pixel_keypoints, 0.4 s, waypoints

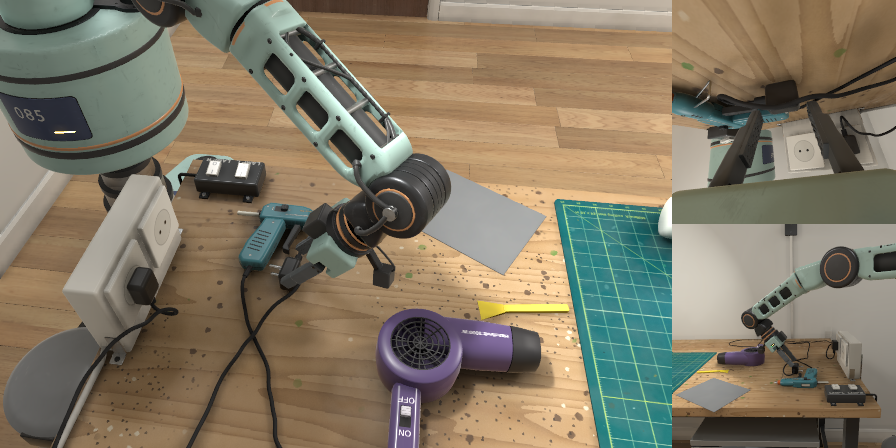R -59 58 745, -60 39 70, -29 71 -64, 51. Camera 629, -2 -68 -74

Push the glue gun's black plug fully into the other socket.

R504522519462541517445598518
